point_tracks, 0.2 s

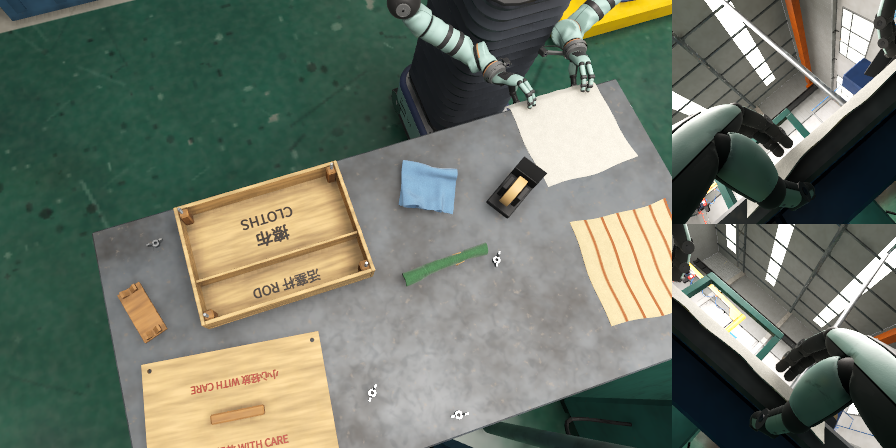R 534 -335 1427, 47 86 18, 24 7 -97, 45, tips 13 8 105, 17 66 105, 3 66 106. L 694 -384 1444, 6 99 13, -4 -13 99, 40, tips 13 -13 104, 18 -65 105, 4 -66 105. Base. Camera 2091, 1 -31 -95
0: (507.3, 64.5, 1.405)
1: (518.0, 105.5, 1.458)
2: (531.8, 101.9, 1.395)
3: (0.013, 0.008, 0.105)
4: (0.017, 0.066, 0.105)
5: (0.003, 0.066, 0.106)
10: (579.2, 44.5, 1.428)
11: (573.5, 89.5, 1.474)
12: (584.3, 86.8, 1.415)
13: (0.013, -0.013, 0.104)
14: (0.018, -0.065, 0.105)
15: (0.004, -0.066, 0.105)
base: (0.000, 0.000, 0.000)

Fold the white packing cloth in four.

0: (507.3, 63.5, 1.402)
1: (518.7, 104.3, 1.452)
2: (531.0, 101.3, 1.397)
3: (0.013, 0.011, 0.105)
4: (0.017, 0.061, 0.105)
5: (0.003, 0.060, 0.106)
10: (579.7, 43.5, 1.425)
11: (574.5, 88.4, 1.468)
12: (584.0, 86.1, 1.417)
13: (0.013, -0.016, 0.104)
14: (0.018, -0.060, 0.105)
15: (0.004, -0.061, 0.105)
